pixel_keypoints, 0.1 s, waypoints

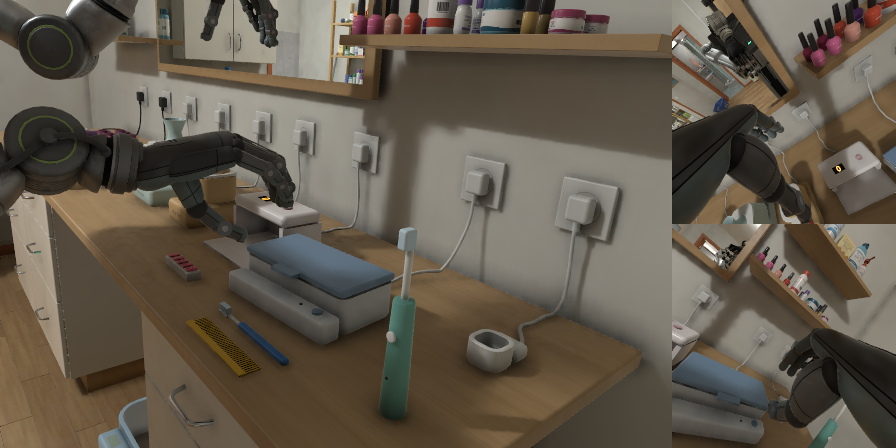R -103 -15 660, 55 65 52, 69 -70 15, 50, tips 18 22 148, 25 89 149, 5 89 149, -15 91 145, -33 93 130. L -180 -355 959, -6 95 30, -78 14 -61, 114, tips 18 13 147, 25 -124 148, 5 -124 149, -15 -125 145, -33 -123 122. Camera 370, 6 -95 -30

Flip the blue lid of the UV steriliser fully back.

R365479605415580601444526592t500500501i500500500r500500500l500500500 L405126500372213500435223500
